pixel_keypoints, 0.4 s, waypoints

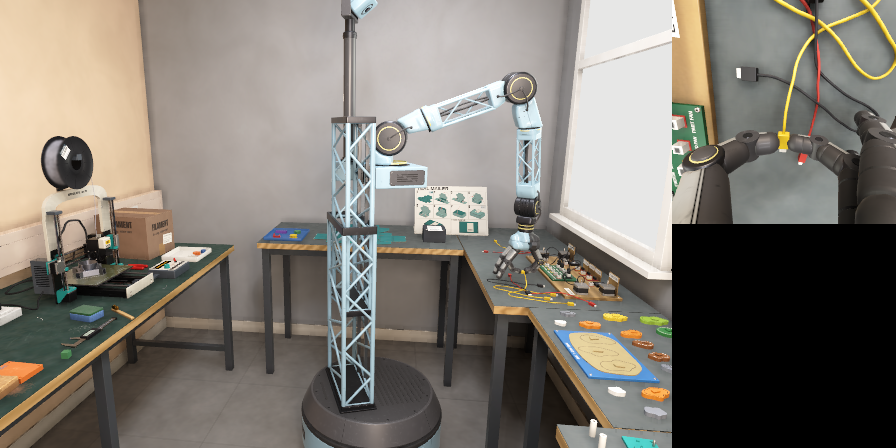R 767 200 1895, 1 98 20, -100 -1 8, 8, tips 0 -18 157, 30 100 175, 0 14 159, -30 99 175. Base. Camera 635, 0 -98 -21

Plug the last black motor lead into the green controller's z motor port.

R696527485694570485690569487t500507497i500495501m500489495r500496502 B500500500
